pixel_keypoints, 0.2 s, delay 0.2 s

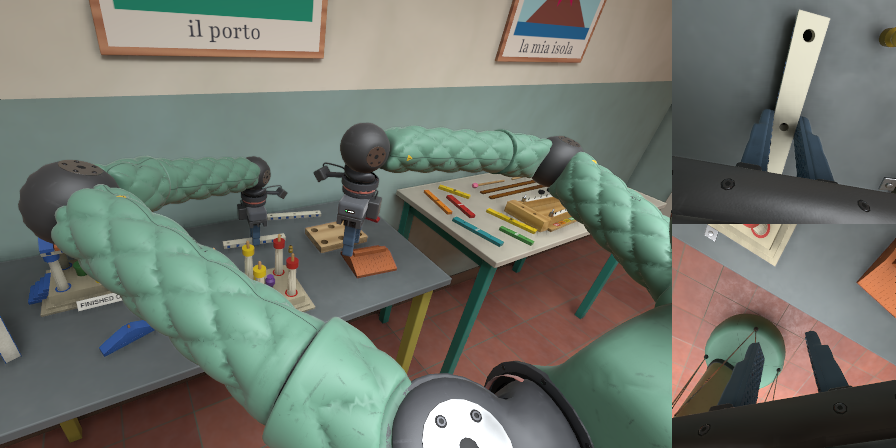R 32 40 772, -9 84 53, 30 -48 82, 42. L -237 42 1086, -10 84 53, 37 52 -77, 21. Camera 651, 9 -84 -53

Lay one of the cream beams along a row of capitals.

R521451499 L416448433418508445416502430
